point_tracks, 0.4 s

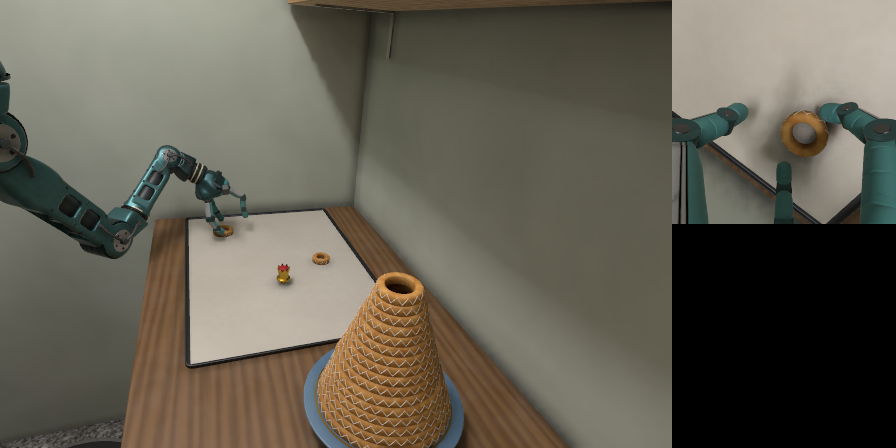R -323 -12 1217, 30 81 50, -92 38 -7, 84, tips 0 -50 152, 43 25 152, -44 25 152. Base. Camera 583, 7 -90 -43
0: (209.4, 184.7, 1.157)
1: (243.7, 212.4, 1.220)
2: (211.2, 225.6, 1.213)
3: (0.000, -0.050, 0.152)
4: (0.043, 0.025, 0.152)
5: (-0.044, 0.025, 0.152)
base: (0.000, 0.000, 0.000)

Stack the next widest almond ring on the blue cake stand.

0: (209.7, 189.5, 1.163)
1: (240.8, 218.2, 1.226)
2: (214.6, 228.8, 1.220)
3: (0.000, -0.040, 0.151)
4: (0.030, 0.018, 0.150)
5: (-0.031, 0.017, 0.150)
